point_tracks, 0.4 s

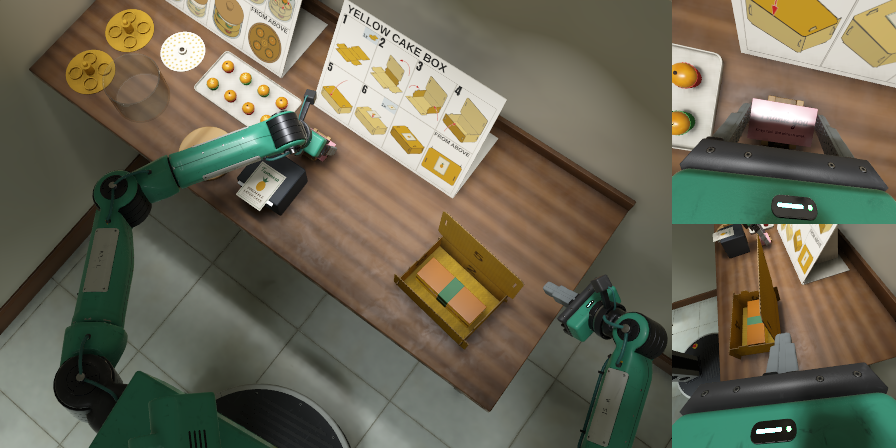R 421 128 1466, -50 -32 80, 72 -67 19, 0. L -49 -202 1806, 28 -3 96, 81 54 -22, 89. Base. Camera 1670, -5 -31 -95
0: (598.8, 314.1, 1.370)
1: (547.1, 292.3, 1.464)
2: (553.8, 285.2, 1.468)
10: (298.2, 134.6, 1.691)
11: (333.0, 150.7, 1.794)
12: (296.6, 127.2, 1.818)
base: (0.000, 0.000, 0.000)

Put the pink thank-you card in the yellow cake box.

0: (598.8, 314.1, 1.370)
1: (547.0, 292.3, 1.464)
2: (553.8, 285.2, 1.468)
10: (302.5, 130.2, 1.624)
11: (337.6, 147.2, 1.727)
12: (301.8, 123.2, 1.751)
